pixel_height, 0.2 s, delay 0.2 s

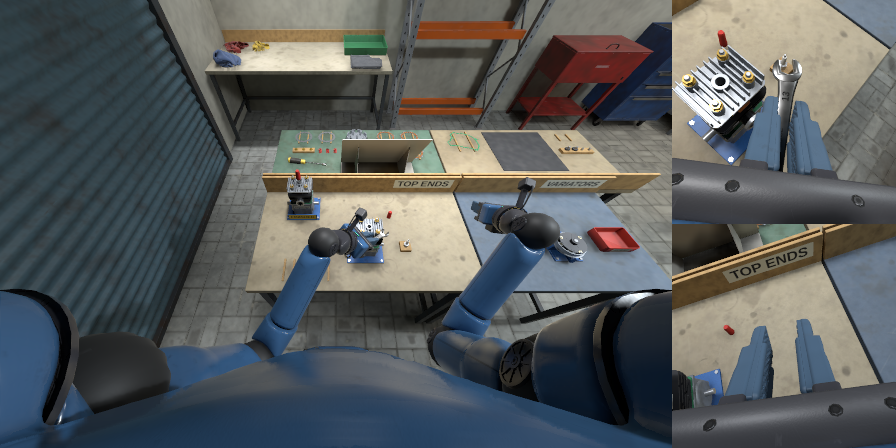R 436 530 419, 12 62 77, 99 0 -16, 24. L 113 619 360, 64 64 42, 55 0 -84, 13. Base. Head 0 56. Camera 907, 0 83 56, 100 0 0

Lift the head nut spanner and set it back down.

R480206378 L370238288500500500487 B522552460 E500500
